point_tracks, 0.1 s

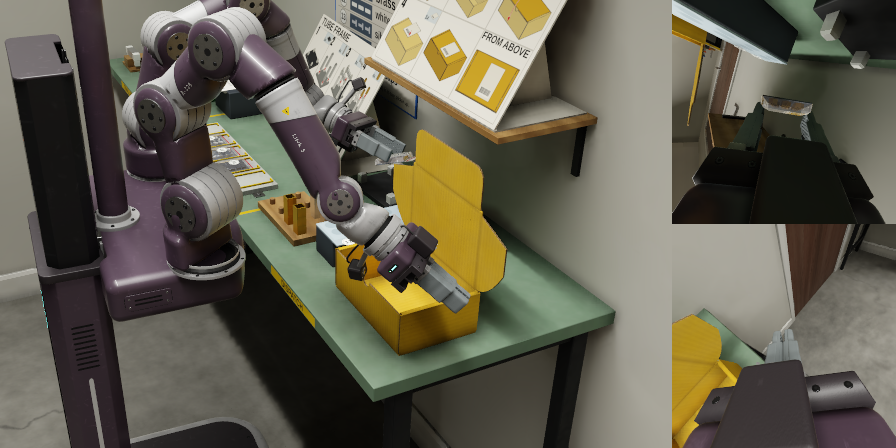R 176 109 1247, 76 65 8, -30 46 -83, 4. L 116 -151 1779, 80 51 -32, 49 -24 84, 54. Base. Camera 1658, 0 -88 -48
0: (393.9, 245.1, 1.237)
1: (457.8, 294.0, 1.257)
2: (454.8, 302.9, 1.237)
10: (344.2, 122.7, 1.817)
11: (398.5, 146.9, 1.810)
12: (383.1, 153.0, 1.748)
base: (0.000, 0.000, 0.000)

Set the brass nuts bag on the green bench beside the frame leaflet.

0: (393.8, 245.2, 1.237)
1: (457.9, 293.5, 1.258)
2: (454.4, 303.5, 1.235)
10: (318.3, 115.0, 1.832)
11: (371.4, 139.7, 1.837)
12: (359.6, 145.8, 1.776)
